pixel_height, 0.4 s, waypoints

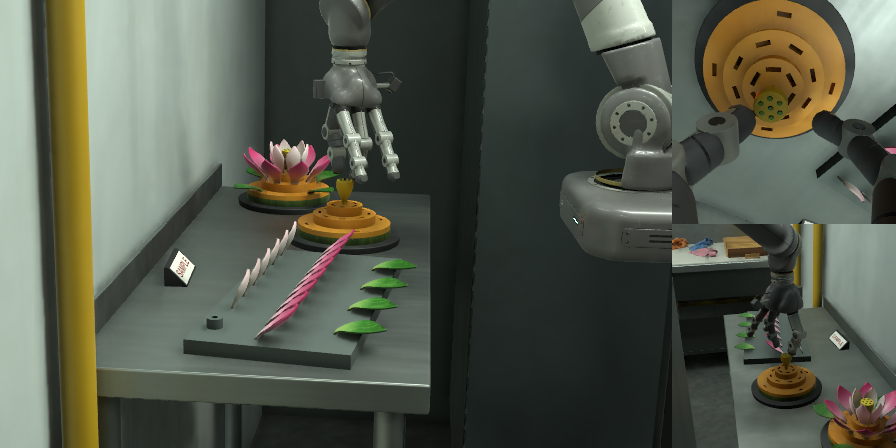R 29 388 1933, 1 100 0, 43 0 -90, 43, tips 0 -34 176, 30 116 164, 0 32 178, -30 116 164. Base. Camera 527, 1 25 97, 100 -2 0

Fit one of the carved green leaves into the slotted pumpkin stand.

R355162152500569499519t500490500i500509493m500510499r500509493 B500500500
